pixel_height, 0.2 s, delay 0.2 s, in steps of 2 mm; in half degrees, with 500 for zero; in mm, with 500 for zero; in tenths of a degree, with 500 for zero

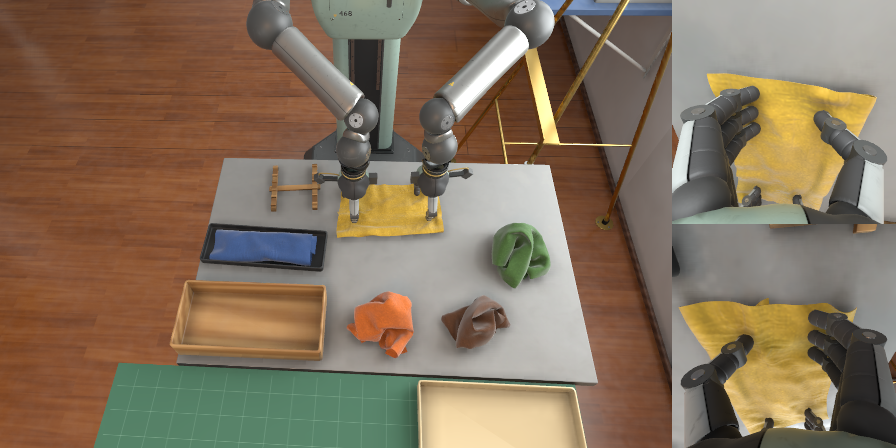R 8 1071 752, 0 100 7, -2 -7 100, 60, tips 0 -43 144, 23 34 147, 0 34 147, -23 35 147. L 202 1071 754, 1 100 6, 2 6 -100, 61, tips 0 43 144, 23 -34 147, 0 -36 147, -23 -34 147. Base. Camera 1870, -3 84 54, 100 4 0

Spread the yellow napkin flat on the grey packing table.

R352202399499500501471t500522497i500489498m500491498r500490498 L426200398499500500474t500480498i500509498m500508498r500509498 B500500500
